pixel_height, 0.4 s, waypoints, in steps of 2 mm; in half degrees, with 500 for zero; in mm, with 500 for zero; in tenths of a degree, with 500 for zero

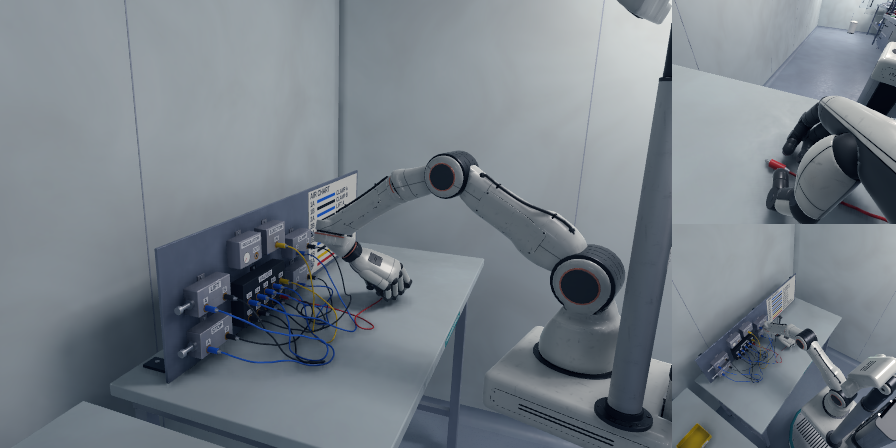R 165 609 1473, 18 87 46, 93 0 -37, 11, tips 25 43 155, 25 90 157, 9 61 106, -14 57 94, -30 55 84. Base. Camera 1471, 0 26 97, 100 -1 0

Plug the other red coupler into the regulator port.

R387291431500502500500t500500500i500500500m500500500r500500500l500500500 B500500500
